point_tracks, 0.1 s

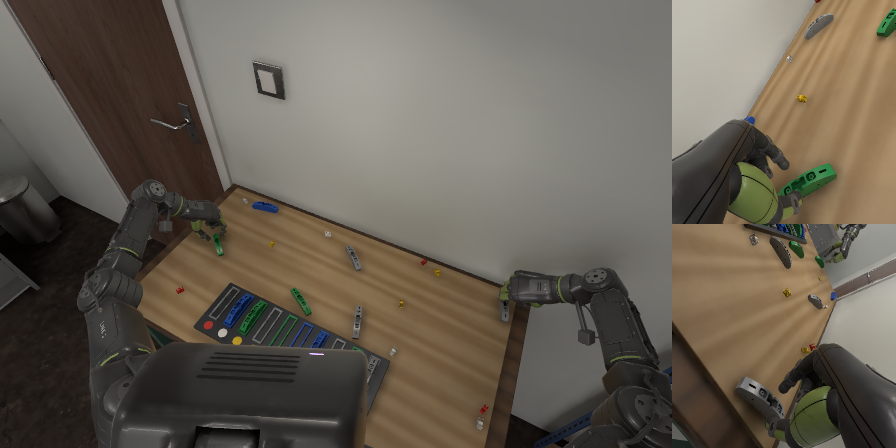R 447 196 922, 5 38 92, -97 -20 14, 15, tips 15 26 125, 15 69 126, 7 43 74, -10 41 66, -22 39 60. L -361 33 1079, 5 66 75, -92 33 -23, 15, tips 15 -25 124, 15 -68 126, 7 -43 74, -10 -40 66, -21 -39 59. Base. Camera 883, -1 -67 -74
0: (531.7, 290.2, 0.811)
1: (517.8, 301.8, 0.919)
2: (503.5, 298.6, 0.924)
3: (0.015, 0.026, 0.125)
4: (0.015, 0.069, 0.126)
5: (0.007, 0.043, 0.074)
6: (-0.010, 0.041, 0.066)
7: (-0.022, 0.039, 0.060)
10: (200.7, 206.1, 0.989)
11: (208.1, 236.1, 1.075)
12: (219.8, 232.1, 1.083)
13: (0.015, -0.025, 0.124)
14: (0.015, -0.068, 0.126)
15: (0.007, -0.043, 0.074)
16: (-0.010, -0.040, 0.066)
17: (-0.021, -0.039, 0.059)
base: (0.000, 0.000, 0.000)

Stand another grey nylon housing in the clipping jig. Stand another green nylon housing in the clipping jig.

0: (530.0, 288.5, 0.813)
1: (516.2, 300.2, 0.921)
2: (501.9, 297.1, 0.926)
3: (0.015, 0.025, 0.125)
5: (0.007, 0.044, 0.074)
7: (-0.021, 0.039, 0.059)
10: (200.7, 206.1, 0.989)
11: (208.2, 236.0, 1.075)
12: (219.7, 232.1, 1.083)
15: (0.006, -0.043, 0.074)
16: (-0.010, -0.041, 0.065)
17: (-0.021, -0.040, 0.059)
